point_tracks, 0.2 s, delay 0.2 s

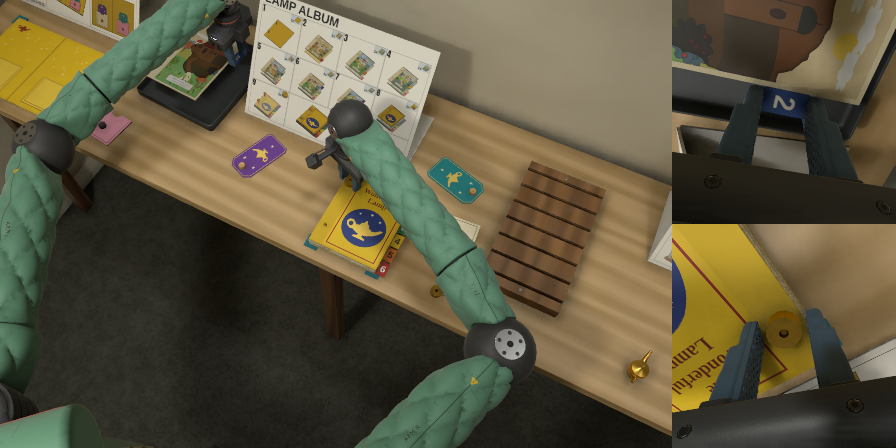R 32 -98 1354, 2 47 88, -65 -67 37, 33. L -243 -414 1496, 4 46 89, 53 -76 38, 31. Base. Camera 1193, -3 -46 -89
0: (349.3, 147.7, 1.248)
1: (357.4, 186.4, 1.345)
2: (341.8, 171.3, 1.364)
10: (226.8, 17.4, 1.390)
11: (242.4, 47.8, 1.506)
12: (230.1, 61.4, 1.486)
base: (0.000, 0.000, 0.000)

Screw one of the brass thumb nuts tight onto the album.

0: (349.2, 148.1, 1.247)
1: (357.7, 180.5, 1.351)
2: (341.2, 177.2, 1.356)
10: (227.0, 17.3, 1.390)
11: (238.7, 51.9, 1.500)
12: (233.9, 57.2, 1.492)
